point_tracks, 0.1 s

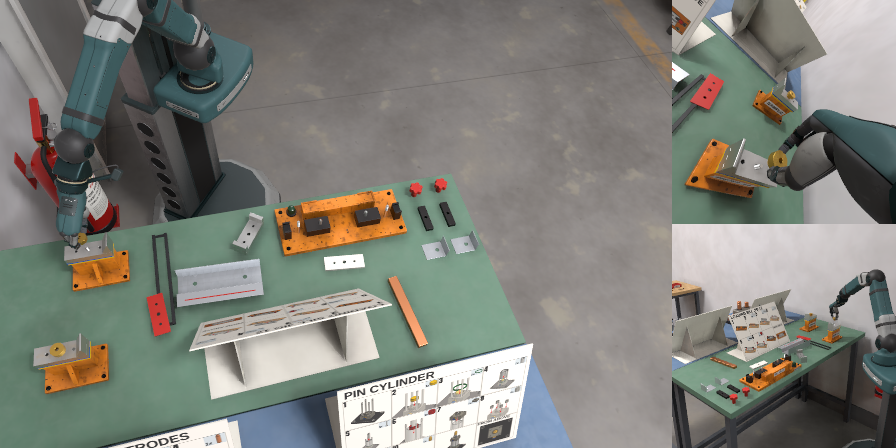R -608 31 1197, -24 48 84, -11 85 -51, 12, tips 14 29 124, 15 67 125, 6 45 63. Base. Camera 1259, 7 -51 -86
0: (69.0, 210.9, 1.096)
1: (81.9, 230.2, 1.205)
2: (76.8, 241.9, 1.189)
3: (0.014, 0.029, 0.124)
4: (0.015, 0.067, 0.125)
5: (0.006, 0.045, 0.063)
base: (0.000, 0.000, 0.000)

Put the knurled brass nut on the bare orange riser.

0: (69.9, 213.4, 1.105)
1: (81.3, 234.3, 1.212)
2: (78.2, 241.5, 1.202)
3: (0.016, 0.048, 0.118)
4: (0.018, 0.049, 0.119)
